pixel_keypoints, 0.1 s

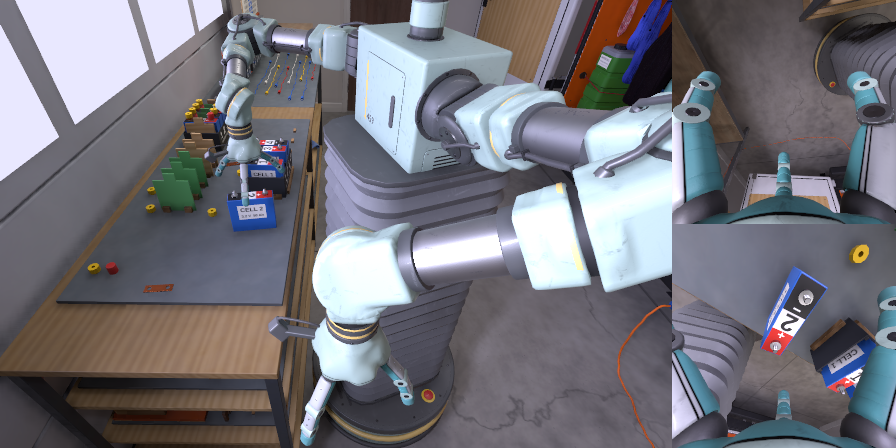R -243 -112 1010, -1 77 64, -12 -64 76, 142, tips 0 -112 126, 89 51 135, -89 51 135. L 17 227 503, -1 77 64, -34 -60 72, 142, tips 0 82 147, 71 -41 147, -71 -41 147. Base. Camera 729, 1 -77 -64

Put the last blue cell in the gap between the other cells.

R405391470410476470413427474t500500500i500500500m500500500 L515667500 B500500500
